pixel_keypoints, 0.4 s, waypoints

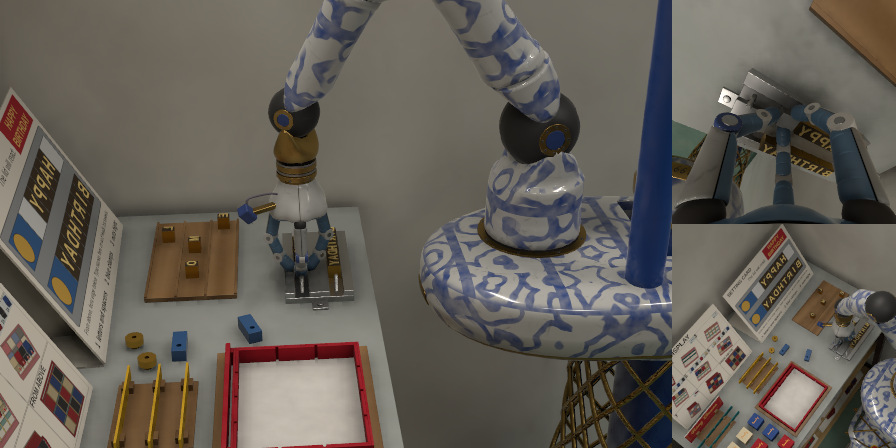R -55 63 1671, 2 89 45, -10 -45 89, 17, tips 0 -14 145, 16 9 146, -16 8 146. Base. Camera 851, -2 -89 -46

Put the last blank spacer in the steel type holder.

R461455501465569499463550502t500497501i502501500m498501500
